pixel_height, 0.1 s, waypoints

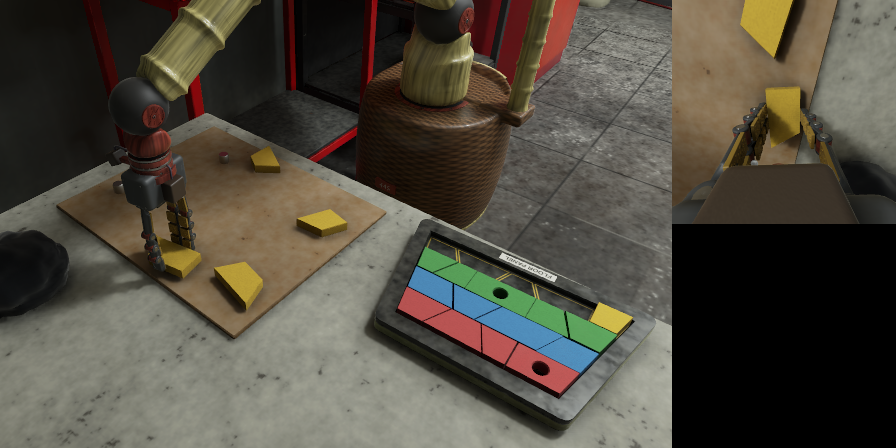R -276 666 724, -1 100 0, -46 -1 -89, 50. Base. Camera 709, 1 64 77, 100 -2 0

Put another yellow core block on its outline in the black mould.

R172231085500500500494 B500500500
